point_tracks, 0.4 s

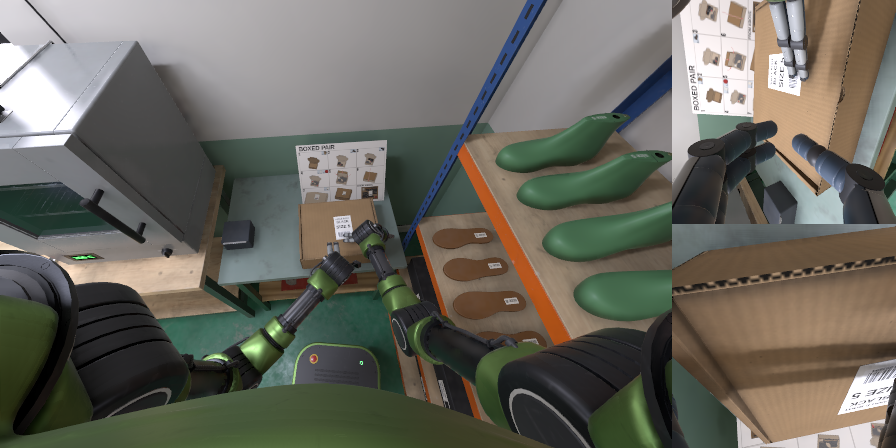R 140 58 1051, -15 12 98, -99 3 -15, 126, tips 0 -104 126, 12 104 128, -12 102 130. L -11 99 897, -8 -40 91, 5 91 40, 14, tips 0 16 146, 12 -15 146, -12 -15 147. Base. Camera 1817, 0 -52 -85
0: (375.7, 234.4, 0.933)
1: (383.3, 235.8, 1.062)
2: (350.7, 237.0, 1.040)
3: (0.000, -0.104, 0.126)
4: (0.012, 0.104, 0.128)
5: (-0.012, 0.102, 0.130)
10: (334.4, 268.1, 0.787)
11: (332.2, 253.6, 0.904)
12: (331.7, 245.6, 0.890)
13: (0.000, 0.016, 0.146)
14: (0.012, -0.015, 0.146)
15: (-0.012, -0.015, 0.147)
base: (0.000, 0.000, 0.000)

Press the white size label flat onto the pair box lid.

0: (375.4, 233.1, 0.937)
1: (383.2, 234.6, 1.065)
2: (350.6, 235.8, 1.044)
4: (0.012, 0.098, 0.134)
5: (-0.012, 0.105, 0.127)
14: (0.012, -0.014, 0.147)
